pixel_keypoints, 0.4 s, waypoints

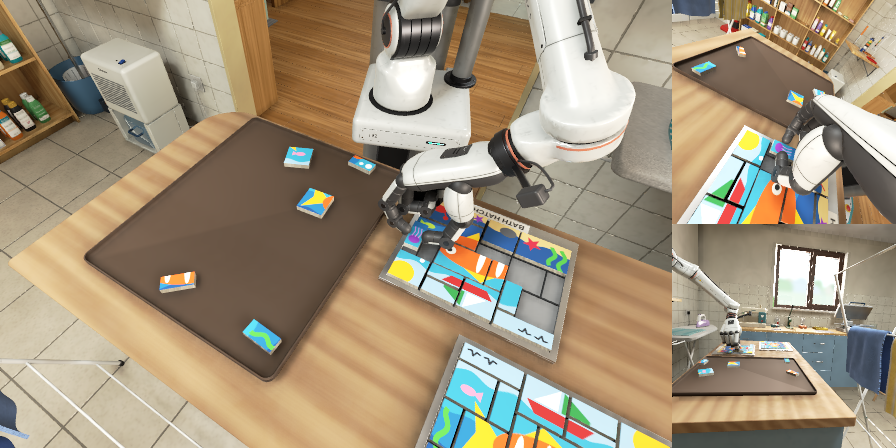R 135 21 619, -10 73 67, -86 -41 32, 8, tips 24 45 155, 25 85 157, 9 65 89, -14 61 79, -31 60 72. Base. Camera 526, 0 -63 -78

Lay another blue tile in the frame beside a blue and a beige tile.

R595434503582522505570515501t501510496i502492496m500499501r500500500l501499501 B500500500
